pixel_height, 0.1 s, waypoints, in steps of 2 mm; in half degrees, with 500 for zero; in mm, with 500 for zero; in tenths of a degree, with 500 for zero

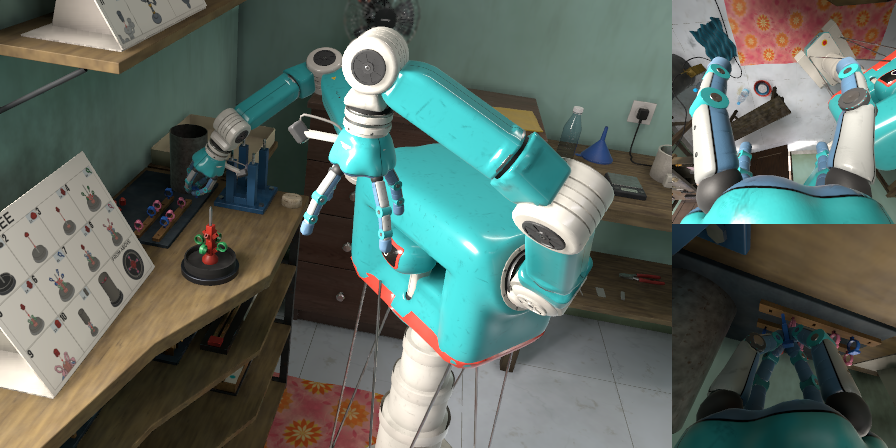R -289 783 1492, -46 88 10, -55 -20 -81, 1, tips 0 -5 124, 9 0 123, 0 9 124, -7 0 123. L 69 419 759, 0 100 0, -52 0 86, 126, tips 0 73 123, 73 0 123, 0 -73 123, -73 0 123. Base. Camera 1679, 5 49 87, 99 -10 0

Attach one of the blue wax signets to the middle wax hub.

R202190458525453488499t500505497i494500497m500493497r505500497 L354216630501500500500 B500500500
